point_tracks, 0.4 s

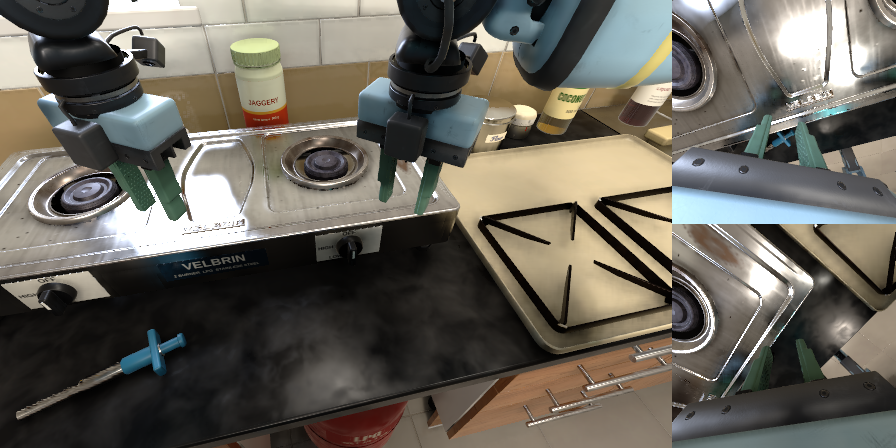R 81 -33 382, 0 70 71, 87 35 -35, 34. L -201 -24 365, 0 70 71, 94 25 -24, 34. Base. Head -12 45. Camera 1232, 0 -71 -71
0: (422.2, 95.3, 0.296)
1: (382.1, 187.8, 0.391)
2: (425.0, 202.6, 0.372)
10: (103.9, 98.7, 0.280)
11: (177.3, 207.5, 0.359)
12: (138.8, 196.5, 0.372)
base: (0.000, 0.000, 0.000)
head: (-0.211, 0.787)

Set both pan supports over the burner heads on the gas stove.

0: (420.7, 94.8, 0.297)
1: (381.3, 187.7, 0.392)
2: (424.3, 202.3, 0.372)
10: (149.3, 112.4, 0.256)
11: (214.2, 228.5, 0.332)
12: (177.9, 210.4, 0.351)
head: (-0.209, 0.786)
